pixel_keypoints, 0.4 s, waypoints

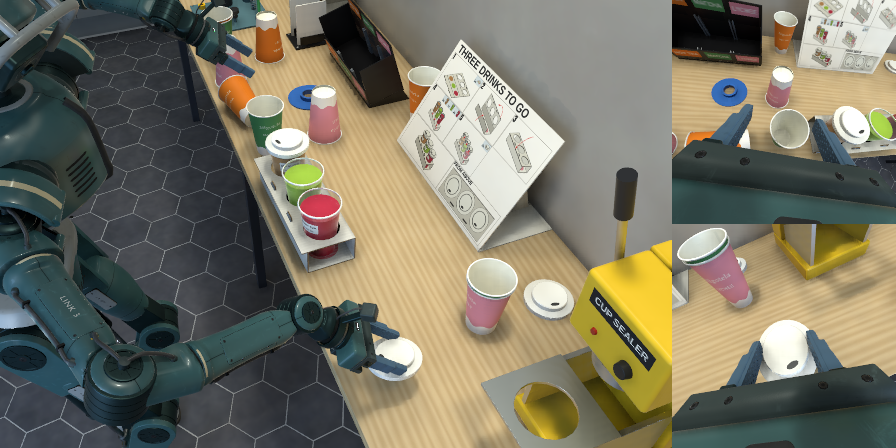R 103 225 1164, 78 38 50, 11 70 -70, 61. L -208 -382 1555, 77 37 53, 15 70 -70, 84. Base. Camera 1927, 0 -70 -71

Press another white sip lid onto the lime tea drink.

R464552530510556533521602539 L367217500 B500500500
